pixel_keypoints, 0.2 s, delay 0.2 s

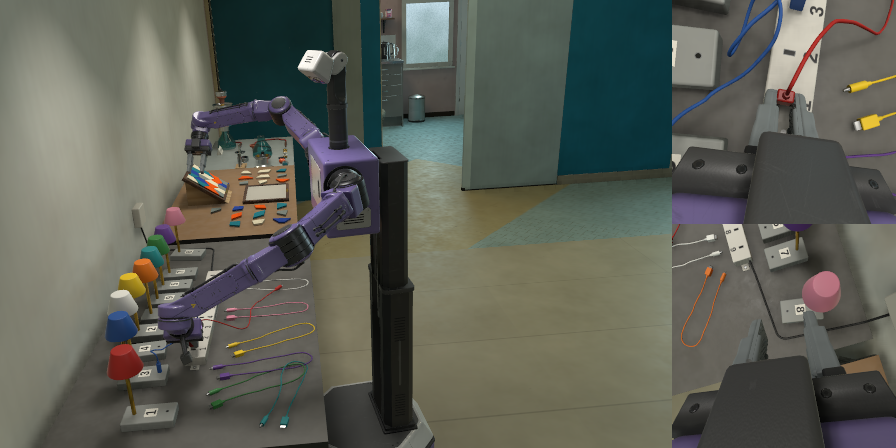R -546 -210 2299, -4 95 -32, -100 -2 5, 40. L -402 328 1641, -2 48 88, 100 -7 6, 16. Base. Camera 1757, -4 -93 -36

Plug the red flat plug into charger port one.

R363377500 L347662504360681503352683504 B500500500
